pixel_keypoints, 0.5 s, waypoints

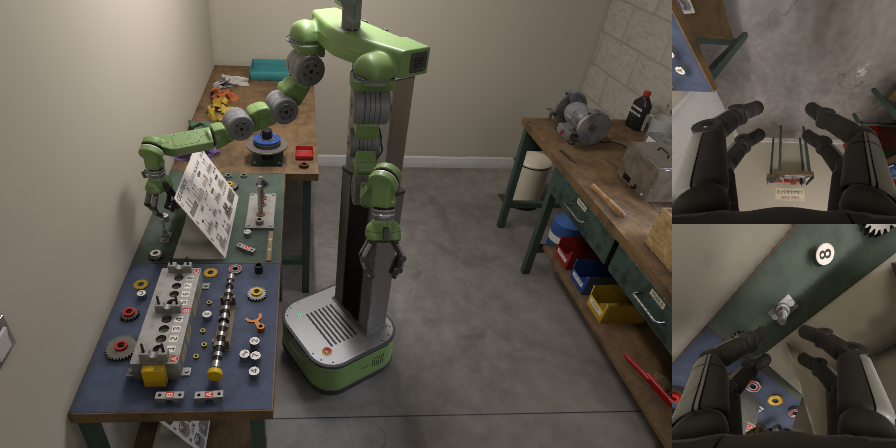R -641 -53 1880, -5 81 58, 60 -45 67, 32, tips 18 -24 147, 18 24 147, -18 24 147, -18 -24 147. L 125 131 1386, -1 97 24, 100 -1 9, 46, tips 19 31 146, 18 -31 146, -18 -31 146, -18 31 146. Base. Camera 2023, 5 -81 -58

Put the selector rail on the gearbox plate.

R326455518324501514337489520t500500500i500500500m500500500r500500500 L546506500557569500532570500t500500500i500500500m500500500r500500500 B500500500
